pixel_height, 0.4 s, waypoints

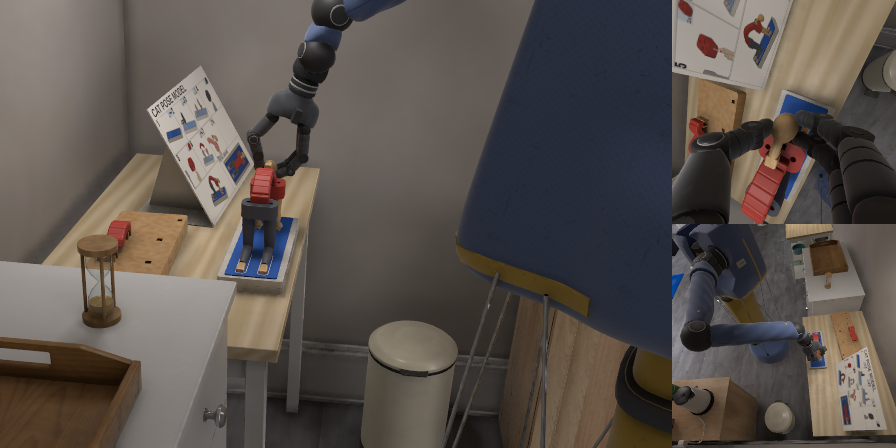R -103 633 1693, -33 94 1, 93 33 19, 24, tips 0 -24 176, 15 23 178, -15 22 178. Base. Camera 801, 3 41 91, 100 -6 0

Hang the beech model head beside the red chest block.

R271165163500503497486t500514495i500489497m500488496 B500500500
